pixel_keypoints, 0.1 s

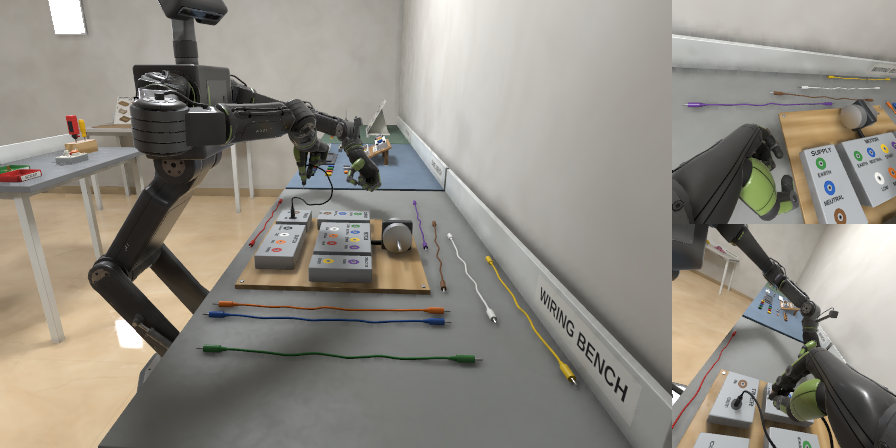R -83 -133 1093, -8 80 59, 30 -55 78, 2, tips 13 36 125, 25 52 126, 7 54 126, -10 43 56, -22 42 51. L 75 -110 1286, -33 85 -42, -92 -38 -6, 14, tips 17 -26 106, 17 -68 108, 6 -43 74, -10 -40 66, -21 -39 60. Base. Camera 407, 0 -94 -33

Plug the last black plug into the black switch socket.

R462364495461431492463429487t503516495i497491496m499493497r500500500l501500500 L534402500517442500529450500t500500500i500500500m500500499l500500500 B500500500
